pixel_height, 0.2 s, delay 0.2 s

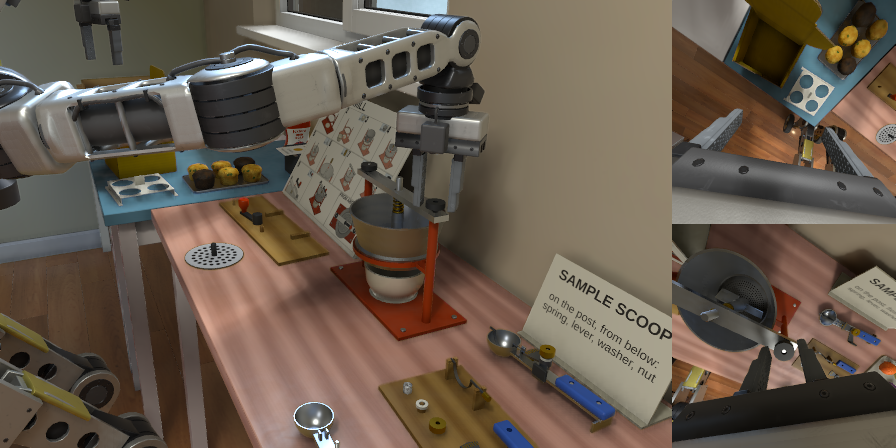R 140 292 771, 0 100 0, 91 0 -41, 37. L -525 195 1404, 0 100 0, 74 0 -67, 110. Base. Camera 494, 0 39 92, 100 -1 0

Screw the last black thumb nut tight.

R435198202500445500500 L103056299 B500500500
